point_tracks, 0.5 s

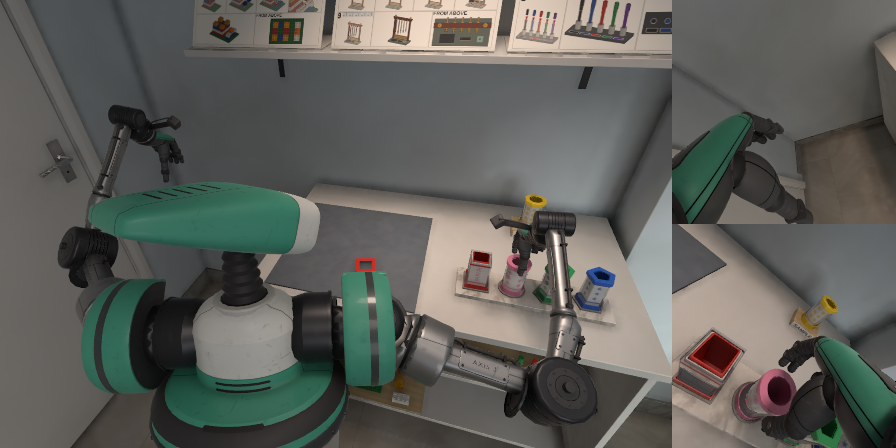R 471 92 960, 6 80 60, 31 -58 75, 66, tips 14 6 125, 24 87 126, 7 87 126, -10 40 62, -22 40 54. L -482 -164 1108, 5 81 59, 0 59 -81, 96, tips 15 12 123, 21 -106 124, 4 -106 125, -13 -107 122, -28 -104 102. Base. Camera 784, -5 -81 -59
0: (530.7, 221.2, 0.888)
1: (519.8, 270.2, 0.928)
2: (517.8, 248.0, 0.993)
3: (0.014, 0.006, 0.125)
4: (0.024, 0.087, 0.126)
5: (0.007, 0.087, 0.126)
6: (-0.010, 0.040, 0.062)
7: (-0.022, 0.040, 0.054)
10: (158.8, 128.8, 1.038)
11: (164.9, 177.1, 1.061)
12: (178.6, 158.7, 1.155)
13: (0.015, 0.012, 0.123)
14: (0.021, -0.106, 0.124)
15: (0.004, -0.106, 0.125)
16: (-0.013, -0.107, 0.122)
17: (-0.028, -0.104, 0.102)
base: (0.000, 0.000, 0.000)

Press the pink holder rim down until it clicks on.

0: (532.5, 217.1, 0.879)
1: (521.6, 267.1, 0.916)
2: (519.6, 245.1, 0.982)
3: (0.015, 0.005, 0.125)
5: (0.007, 0.088, 0.126)
6: (-0.010, 0.040, 0.065)
7: (-0.021, 0.040, 0.058)
